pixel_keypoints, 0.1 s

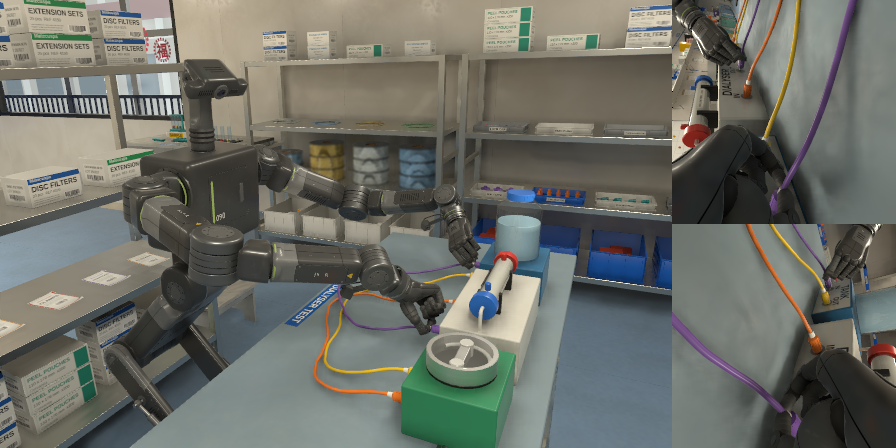R 208 232 1100, 48 88 2, 48 -28 83, 0, tips 19 38 106, 19 51 107, 6 45 63, -10 43 56, -22 42 51. L 387 120 1421, 59 80 -6, 47 -28 84, 0, tips 18 -36 106, 19 -52 108, 7 -45 63, -10 -43 56, -22 -42 51. Base. Camera 590, -3 -95 -31

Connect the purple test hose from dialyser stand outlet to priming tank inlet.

R570586497594663495598654500t500509496i502492496m500500500r500500500l500500500 L612511500639560502637565497t501490495i502509495m500500501r500500500l501501501 B500500500
